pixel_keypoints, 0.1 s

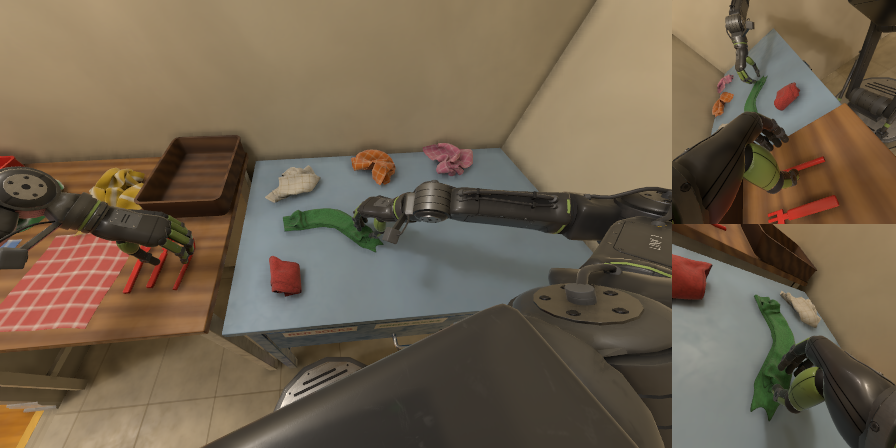R 84 19 634, -7 57 82, -74 -58 34, 23, tips 16 30 123, 21 67 124, 4 70 124, -12 72 122, -28 74 109. L -359 75 500, 0 62 78, -99 12 -10, 44, tips 15 -17 124, 21 -76 126, 4 -76 125, -13 -77 122, -28 -79 109. Base. Head -22 52. Camera 1374, 0 -61 -79

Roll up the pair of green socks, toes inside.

R541467499538518497523502501t499492502i500504501m500501501r500500500l500500500 L296499500316553499351547500t499500500i500500500m500500500r500500500 B500500500 E501500
